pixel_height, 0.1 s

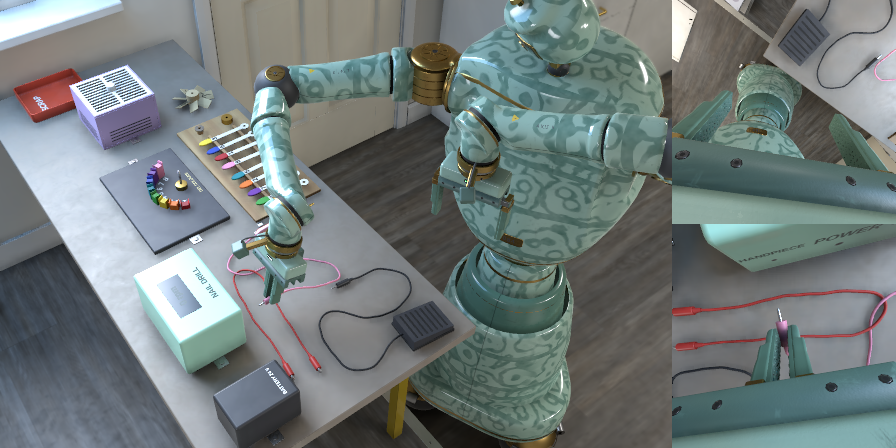R -131 1126 903, -20 97 -13, -59 -2 80, 10. L 229 921 909, 0 100 0, -85 0 52, 110. Base. Camera 1188, 0 72 70, 100 0 0

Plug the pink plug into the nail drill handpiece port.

R263302055499501501490 L467218266 B500500500
